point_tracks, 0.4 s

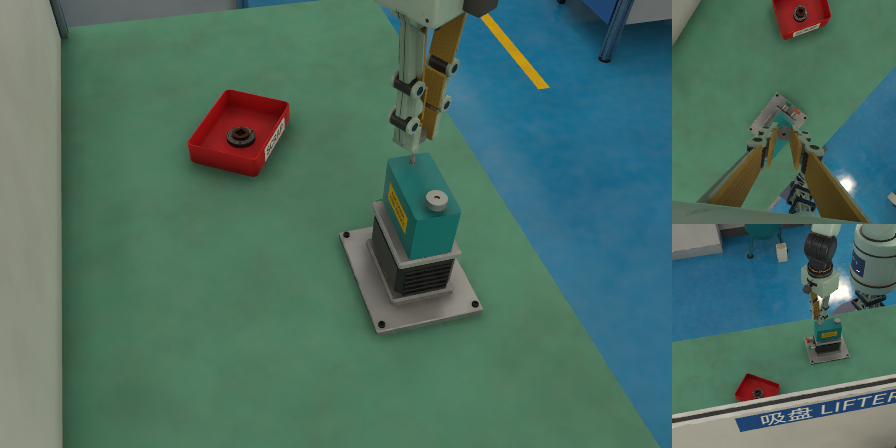R 97 -119 797, -4 69 73, 69 -51 52, 24. Base. Camera 732, 3 -68 -73
0: (430.7, 33.6, 0.710)
1: (404.6, 131.5, 0.786)
2: (427.6, 115.6, 0.809)
base: (0.000, 0.000, 0.000)

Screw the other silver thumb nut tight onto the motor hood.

0: (429.2, 44.3, 0.719)
1: (406.6, 139.2, 0.796)
2: (424.4, 124.0, 0.817)
